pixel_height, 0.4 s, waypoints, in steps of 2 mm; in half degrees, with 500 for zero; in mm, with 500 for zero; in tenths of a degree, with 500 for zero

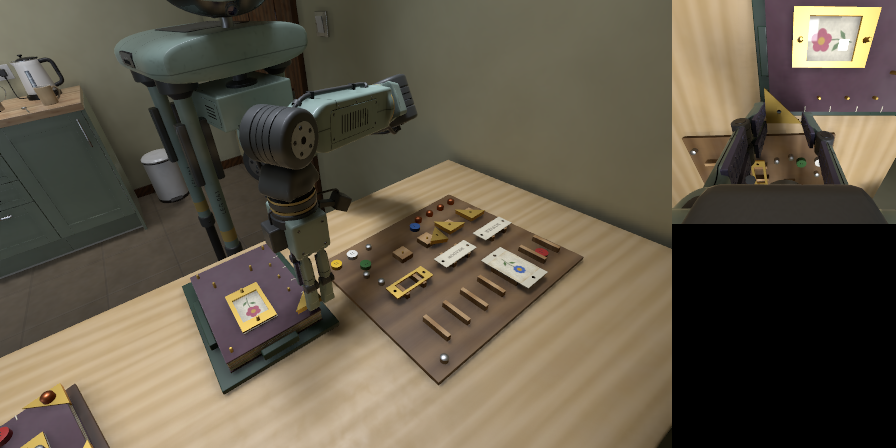R -78 386 380, 0 100 0, -55 0 84, 45. Base. Camera 1324, -6 58 81, 100 10 0

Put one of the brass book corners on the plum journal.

R310287466499500500496 B500500500
